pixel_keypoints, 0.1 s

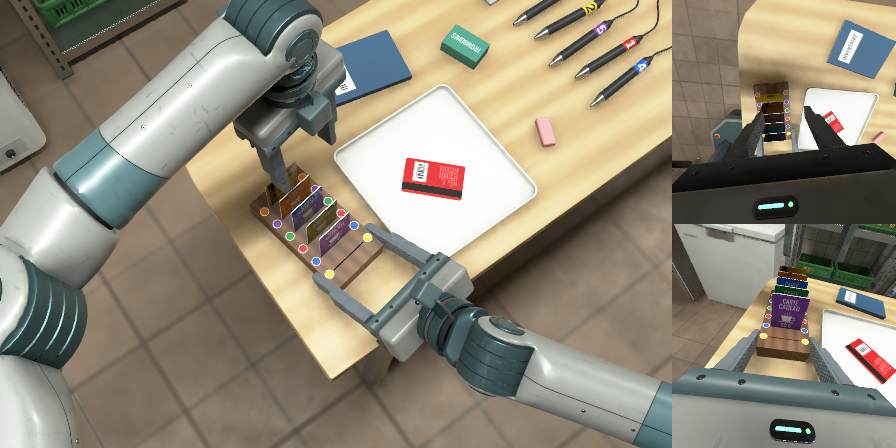R 17 45 956, -60 -38 70, 71 -66 25, 88. L -40 -83 885, 6 38 92, 65 -72 25, 74. Camera 936, 0 -35 -94

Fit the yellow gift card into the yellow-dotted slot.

R572609500484588501538511499 L437334497471371499416443498
